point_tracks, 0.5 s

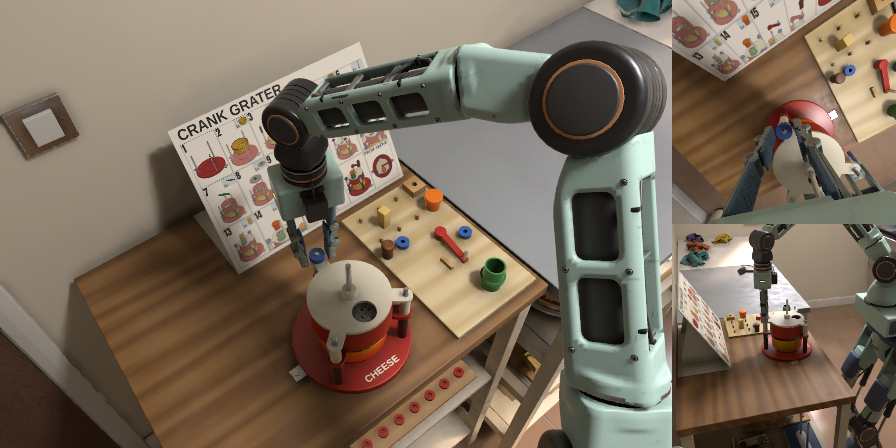R -33 42 910, 6 64 77, 94 -29 17, 33. Base. Camera 889, -5 -64 -77
0: (307.8, 199.4, 0.818)
1: (299.3, 253.9, 0.905)
2: (330.3, 244.0, 0.914)
base: (0.000, 0.000, 0.000)

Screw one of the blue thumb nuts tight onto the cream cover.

0: (307.8, 199.8, 0.817)
1: (311.6, 262.4, 0.893)
2: (318.7, 236.5, 0.926)
